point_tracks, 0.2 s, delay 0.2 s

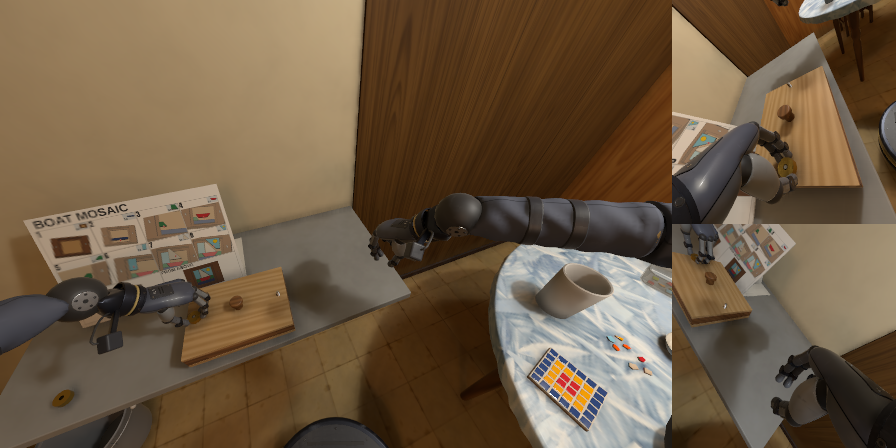R 121 85 557, 0 73 68, -72 -47 51, 21, tips 15 29 124, 24 64 125, 6 64 125, -10 40 66, -22 39 60. L -355 231 559, 0 74 68, -73 46 -50, 21, tips 16 -28 124, 23 -64 125, 6 -64 125, -10 -43 56, -22 -42 51. Base. Camera 615, 0 -73 -68
0: (392.1, 221.7, 0.475)
1: (390.7, 261.9, 0.546)
2: (377.2, 252.8, 0.567)
3: (0.015, 0.029, 0.124)
4: (0.024, 0.064, 0.125)
5: (0.006, 0.064, 0.125)
6: (-0.010, 0.040, 0.066)
7: (-0.022, 0.039, 0.060)
10: (168.8, 289.9, 0.477)
11: (183.9, 321.3, 0.548)
12: (201.4, 310.2, 0.569)
13: (0.016, -0.028, 0.124)
14: (0.023, -0.064, 0.125)
15: (0.006, -0.064, 0.125)
16: (-0.010, -0.043, 0.056)
17: (-0.022, -0.042, 0.051)
base: (0.000, 0.000, 0.000)

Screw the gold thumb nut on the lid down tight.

0: (392.1, 221.6, 0.475)
1: (390.7, 261.8, 0.546)
2: (377.1, 252.8, 0.567)
4: (0.024, 0.065, 0.125)
5: (0.006, 0.065, 0.125)
7: (-0.021, 0.039, 0.060)
10: (169.4, 289.7, 0.478)
11: (187.7, 315.7, 0.558)
12: (198.8, 314.9, 0.560)
13: (0.016, -0.052, 0.116)
14: (0.022, -0.054, 0.122)
15: (0.006, -0.053, 0.121)
16: (-0.010, -0.043, 0.055)
17: (-0.021, -0.042, 0.051)
